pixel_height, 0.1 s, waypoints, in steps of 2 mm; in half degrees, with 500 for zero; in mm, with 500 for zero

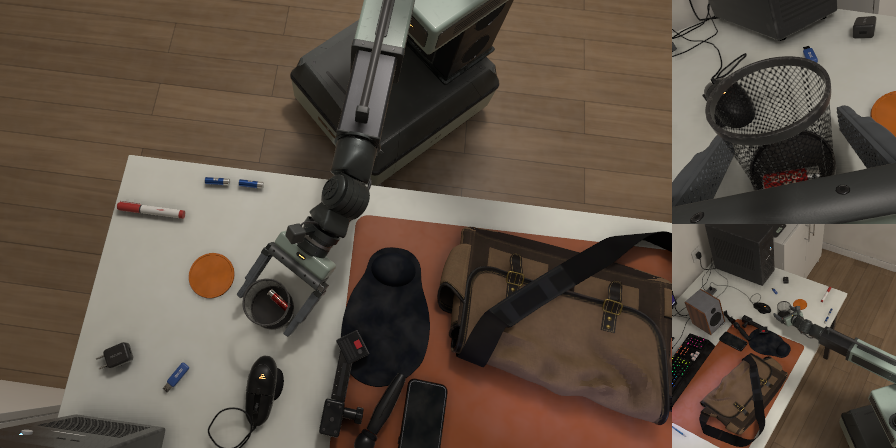R -131 917 97, -56 43 -71, -78 0 62, 101. Camera 1706, 0 96 27, 100 0 0

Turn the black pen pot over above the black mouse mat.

R266309394500500500460
